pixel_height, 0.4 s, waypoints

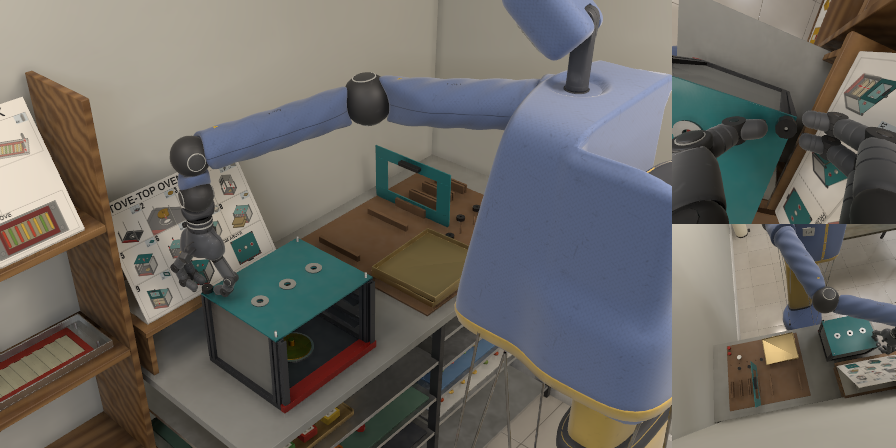R -332 1215 1627, 0 100 1, -89 -1 46, 39, tips 0 -31 159, 15 30 160, -15 30 160. Base. Camera 1440, -1 54 84, 100 2 0

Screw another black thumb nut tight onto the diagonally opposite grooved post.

R206279252500500500499t500499501i500499500m500500500 B500500500
